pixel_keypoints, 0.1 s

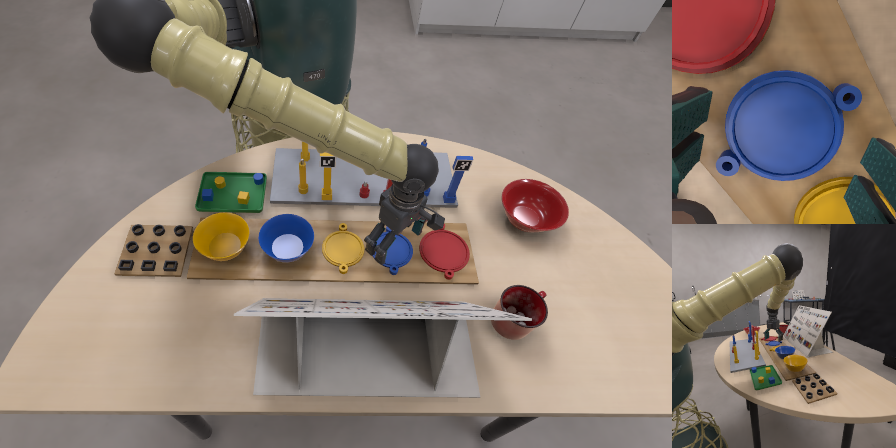R 127 37 943, -4 58 81, -74 53 -41, 104. Camera 827, 4 -58 -81

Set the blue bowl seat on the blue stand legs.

R565475503575502503537548503
